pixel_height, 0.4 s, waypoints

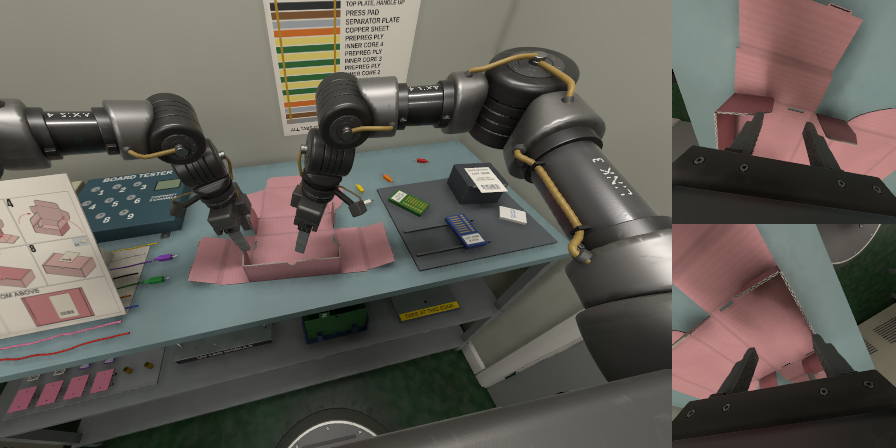R -66 432 374, -26 97 -2, -21 -8 -97, 75. L -218 468 398, 14 99 2, -15 0 99, 55. Base. Head -10 47. Camera 537, 0 73 68, 100 0 0

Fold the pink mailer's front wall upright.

R299256035493524499500 L245236065500500500501 B500500500
